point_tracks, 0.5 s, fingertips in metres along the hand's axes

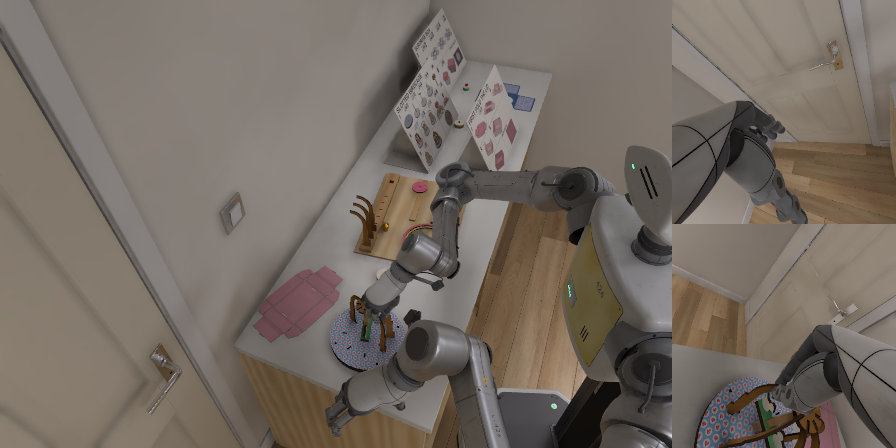R 113 249 1299, -4 65 76, -83 40 -39, 0, tips 17 42 134, 18 56 135, 7 48 68, -11 47 60. L 57 340 908, 7 68 73, 97 -21 9, 104, tips 9 10 133, 25 -112 135, 6 -113 135, -11 -113 131. Base. Camera 1310, -7 -68 -73
0: (383.3, 292.6, 1.209)
1: (381.1, 315.9, 1.303)
2: (375.0, 319.4, 1.295)
3 thumb: (0.017, 0.042, 0.134)
4 index: (0.018, 0.056, 0.135)
5 middle: (0.007, 0.048, 0.068)
6 ring: (-0.011, 0.047, 0.060)
10: (364.1, 378.3, 0.821)
11: (398.6, 399.8, 0.914)
12: (333.4, 416.1, 0.903)
13 thumb: (0.009, 0.010, 0.133)
14 index: (0.025, -0.112, 0.135)
15 middle: (0.006, -0.113, 0.135)
16 ring: (-0.011, -0.113, 0.131)
base: (0.000, 0.000, 0.000)

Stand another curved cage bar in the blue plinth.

0: (383.2, 291.8, 1.210)
1: (381.1, 315.0, 1.305)
2: (374.9, 318.7, 1.297)
3 thumb: (0.020, 0.067, 0.122)
4 index: (0.023, 0.030, 0.122)
10: (364.1, 378.1, 0.821)
11: (398.6, 399.6, 0.914)
12: (333.5, 416.0, 0.903)
